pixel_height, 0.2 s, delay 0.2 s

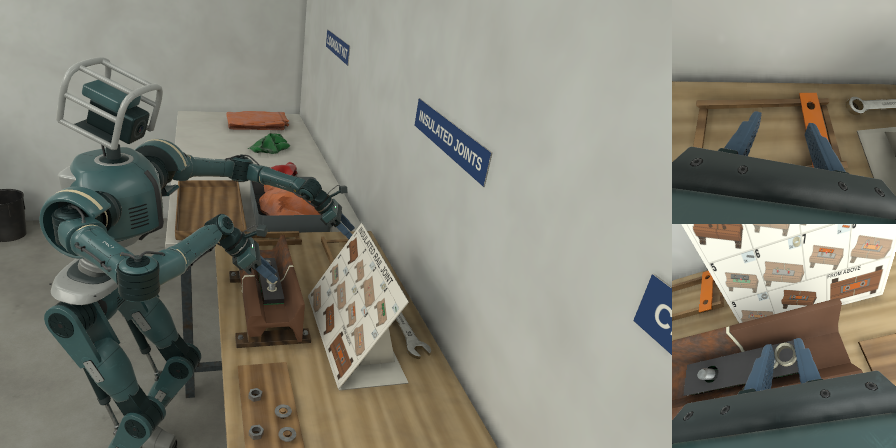R -104 843 1335, 68 72 14, 19 0 -98, 28. L 132 898 1745, 73 69 -5, -5 -1 -100, 61. Base. Camera 1018, 4 45 89, 100 -9 0

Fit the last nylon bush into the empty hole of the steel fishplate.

R269255175500478500489 L349231120500500500500 B500500500
